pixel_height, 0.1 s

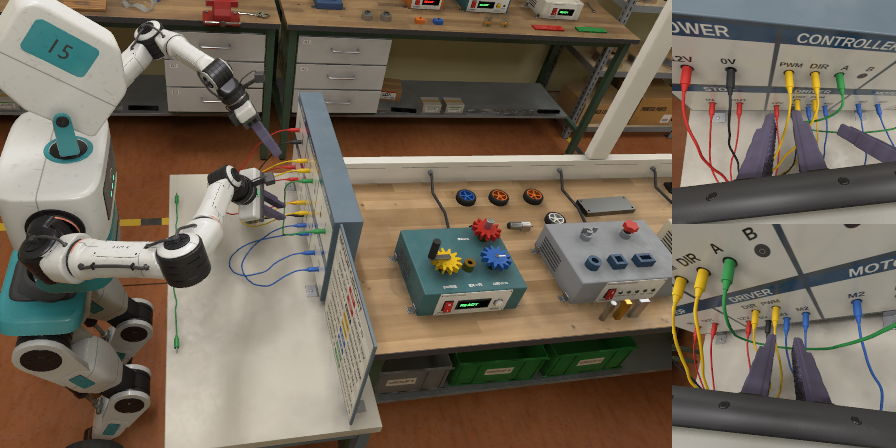R -12 1043 1132, 51 72 46, 10 49 -87, 22. L -42 949 1278, 61 79 -6, 25 -26 -93, 22. Base. Camera 1204, 9 68 72, 99 -13 0

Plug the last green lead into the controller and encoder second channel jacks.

R268211183495513503500 L262147253502487503500 B500500500
